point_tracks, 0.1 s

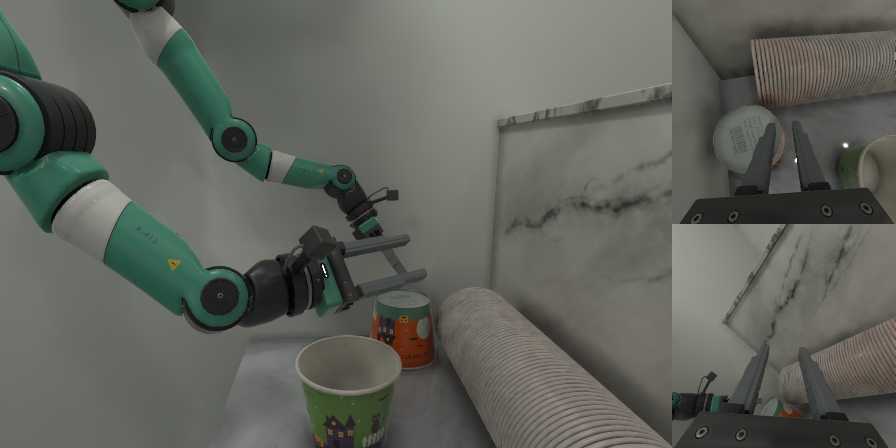R 94 45 489, 89 -14 44, 34 84 -42, 40. L 145 106 823, 57 82 -4, -12 4 -99, 22. Base. Camera 473, -1 -98 -18
0: (324.0, 275.7, 0.436)
1: (397.2, 237.4, 0.501)
2: (416.6, 278.0, 0.476)
10: (369.9, 226.5, 0.828)
11: (401.6, 273.0, 0.803)
12: (400.6, 269.8, 0.844)
base: (0.000, 0.000, 0.000)

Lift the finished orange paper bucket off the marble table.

0: (324.4, 297.6, 0.440)
1: (396.9, 256.9, 0.506)
2: (416.0, 298.1, 0.481)
10: (369.9, 238.4, 0.833)
11: (401.3, 285.0, 0.807)
12: (400.3, 281.3, 0.849)
